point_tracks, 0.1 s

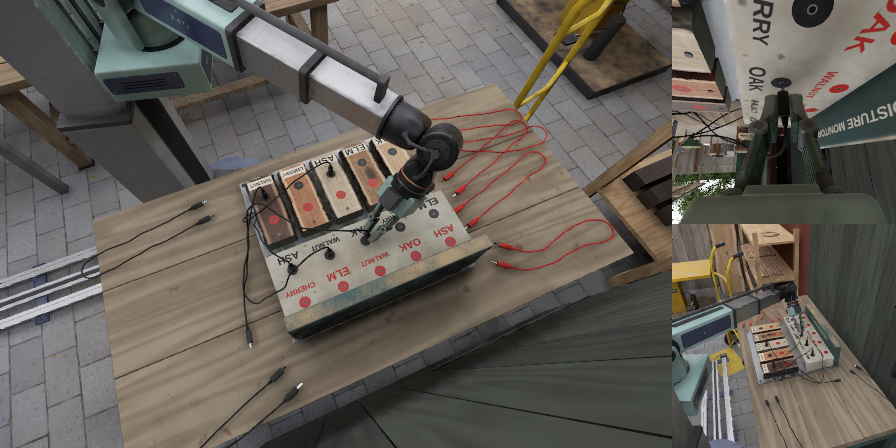R 77 16 728, -45 65 61, 61 72 -33, 12. Base. Camera 1606, -1 -41 -91
0: (403.4, 190.5, 0.655)
1: (366.3, 225.3, 0.733)
2: (375.9, 236.2, 0.723)
base: (0.000, 0.000, 0.000)

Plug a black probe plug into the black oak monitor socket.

0: (402.8, 192.4, 0.662)
1: (368.0, 228.7, 0.738)
2: (374.0, 235.5, 0.732)
